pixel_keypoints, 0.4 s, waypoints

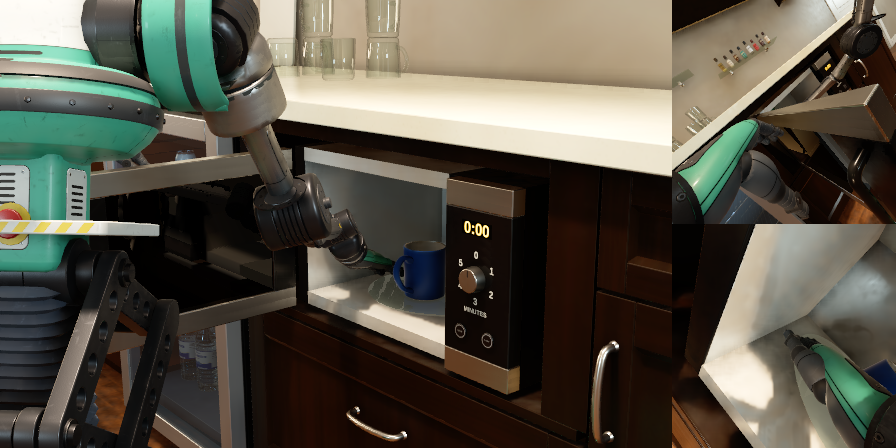R 55 149 1731, 7 92 38, 52 -35 78, 28, tips 55 104 74, 26 140 101, 5 153 102, -18 145 97, -40 123 85. L -383 -57 1558, 50 83 26, -86 51 3, 96, tips 15 12 123, 21 -106 124, 4 -106 125, -13 -107 122, -28 -104 102. Camera 536, -2 -97 -23

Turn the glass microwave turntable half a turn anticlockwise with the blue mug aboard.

R523537501522628502532613500t501500500i500503497m500500500r500500501l500500500 L243363500
